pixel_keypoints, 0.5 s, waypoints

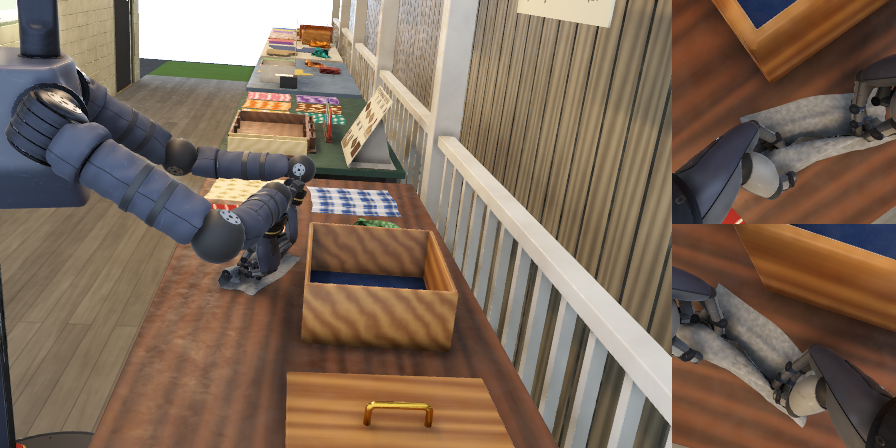R -214 101 1629, -75 40 52, 56 81 19, 0, tips 16 38 124, 24 50 125, 6 49 125, -10 43 57, -22 41 52. L -190 59 1755, -83 56 3, -55 -81 -19, 17, tips 15 -29 124, 25 -60 126, 6 -63 124, -10 -43 56, -22 -42 51. Base. Camera 686, 8 -94 -33

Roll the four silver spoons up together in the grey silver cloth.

R447537501406556500411567500t501514495i498493497m499495497r500500500l500500500 L465496500422526500428537499t502484496i498511497m500504499r500500500l501500500 B500500500
